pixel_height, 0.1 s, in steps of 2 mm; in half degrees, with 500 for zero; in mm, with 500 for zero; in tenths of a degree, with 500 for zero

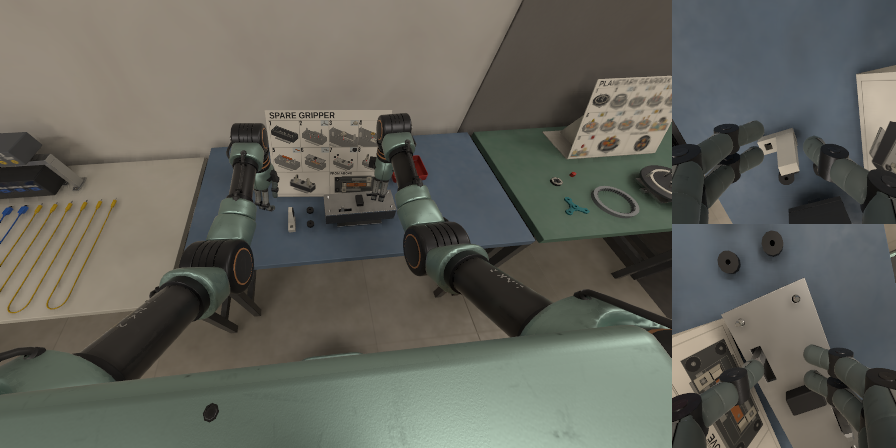R 146 606 525, 1 100 1, -24 1 -97, 31, tips 0 -25 146, 12 24 147, -12 24 147. L -200 610 488, 1 100 0, 26 0 97, 31, tips 0 24 145, 12 -24 146, -12 -24 146. Base. Camera 1530, 1 84 55, 100 -1 0

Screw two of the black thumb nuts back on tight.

R380190461500500501499t500500500i500500500m500500500 L273198460500500501501t500500500i500500500m500500500 B512454500
